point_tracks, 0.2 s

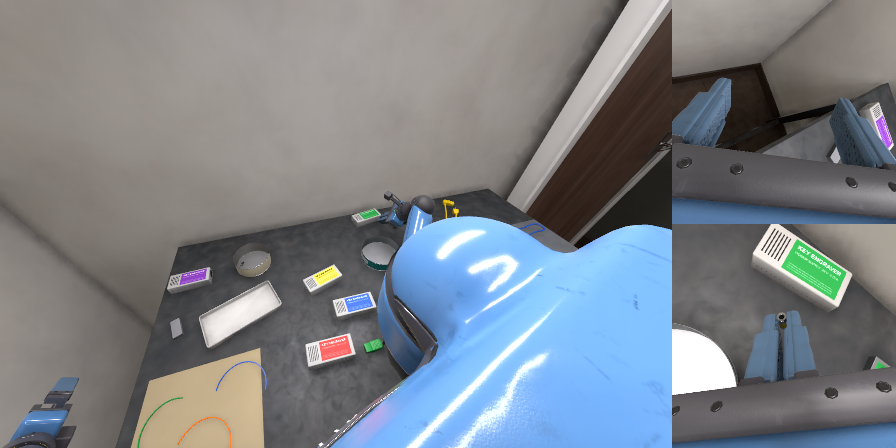R 196 -19 941, -41 18 89, 45 -81 37, 8. L -557 368 435, -64 10 76, 26 -90 34, 94. Base. Head -46 41. Camera 694, 0 -75 -66
0: (400.8, 212.2, 0.833)
1: (380.3, 221.3, 0.935)
2: (382.8, 215.9, 0.946)
10: (23.0, 454.6, 0.344)
11: (68.0, 378.9, 0.455)
12: (27.3, 449.0, 0.416)
base: (0.000, 0.000, 0.000)
head: (-0.808, 0.722)

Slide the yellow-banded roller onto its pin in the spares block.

0: (413.4, 213.2, 0.848)
1: (392.1, 218.0, 0.955)
2: (394.9, 214.9, 0.962)
10: (23.1, 454.5, 0.345)
11: (68.0, 379.0, 0.455)
12: (27.3, 449.0, 0.416)
head: (-0.807, 0.722)
